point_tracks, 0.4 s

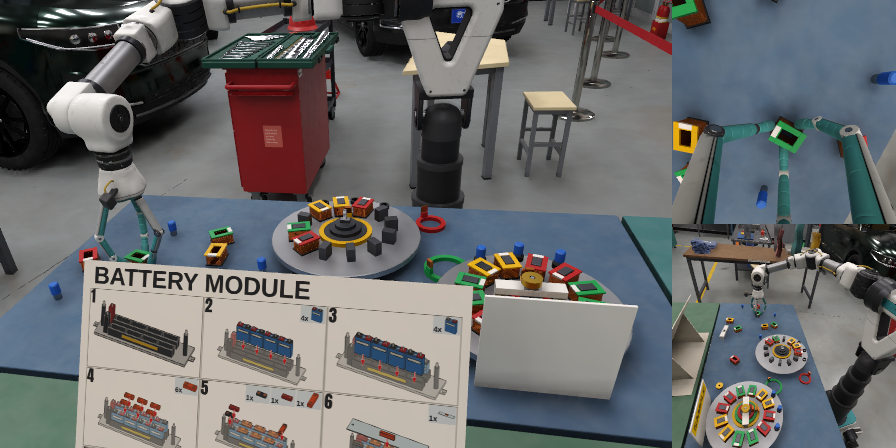R -386 70 1029, 4 87 49, -91 -17 38, 34, tips 0 -22 198, 21 12 199, -21 12 199. Base. Camera 573, -4 -87 -49
0: (126.2, 204.6, 0.969)
1: (151.3, 260.9, 1.018)
2: (130.3, 255.5, 1.039)
3: (0.000, -0.022, 0.198)
4: (0.021, 0.012, 0.199)
5: (-0.021, 0.012, 0.199)
base: (0.000, 0.000, 0.000)

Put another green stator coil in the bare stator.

0: (137.9, 180.1, 0.954)
1: (159.8, 237.9, 1.005)
2: (144.2, 234.2, 1.020)
3: (0.000, -0.019, 0.198)
4: (0.012, 0.009, 0.196)
5: (-0.012, 0.009, 0.196)
